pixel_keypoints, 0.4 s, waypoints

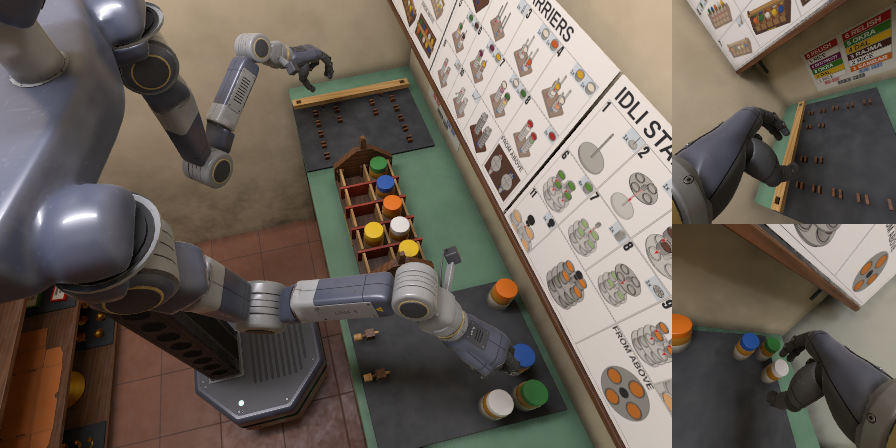R 264 238 736, 18 57 80, 88 27 -39, 58, tips 15 10 124, 23 83 126, 6 84 125, -10 40 66, -21 39 60. L -46 -406 1140, 31 41 86, -70 71 -9, 45, tips 15 -17 124, 24 -77 125, 6 -77 125, -10 -41 66, -22 -39 59. Base. Camera 944, -6 -52 -85

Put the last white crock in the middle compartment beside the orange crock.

R678726494646739494687768494t500500500i500500500m500500500r500500500l500501500 L467236500474299499492273500t500500500i500500500m500500500r500500500l500500500 B500500500
